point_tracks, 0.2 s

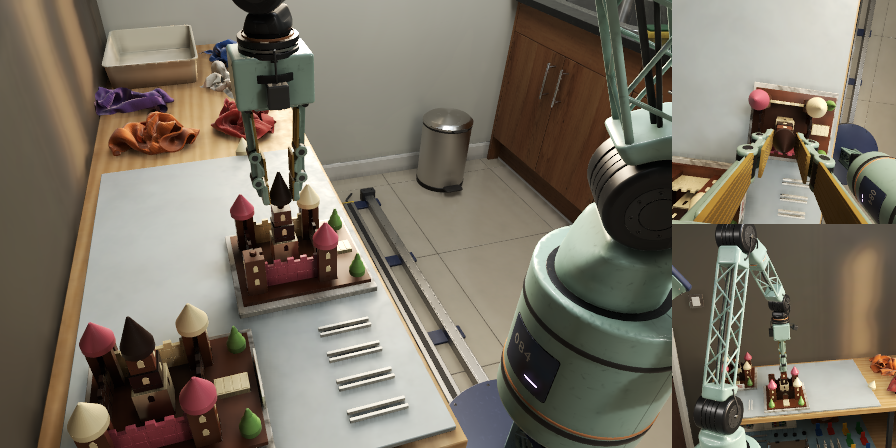R -99 -65 892, 0 80 60, 96 -16 22, 39. Base. Camera 1454, 0 -80 -60
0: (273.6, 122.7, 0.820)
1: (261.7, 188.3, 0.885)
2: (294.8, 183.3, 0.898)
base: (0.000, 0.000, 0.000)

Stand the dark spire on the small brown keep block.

0: (273.8, 125.7, 0.823)
1: (262.6, 190.8, 0.888)
2: (294.4, 186.0, 0.901)
